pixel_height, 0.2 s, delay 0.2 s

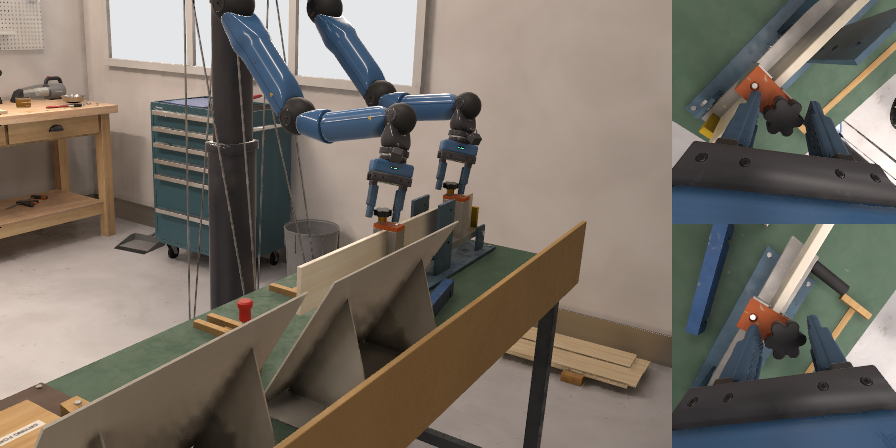R 122 435 1578, -15 95 -28, -97 -20 -14, 52. L 322 435 1875, -17 95 -25, -98 -19 -5, 52. Base. Camera 634, 1 28 96, 100 -3 0

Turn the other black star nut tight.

R382214199532464491500 L449187199527465488500 B500500500
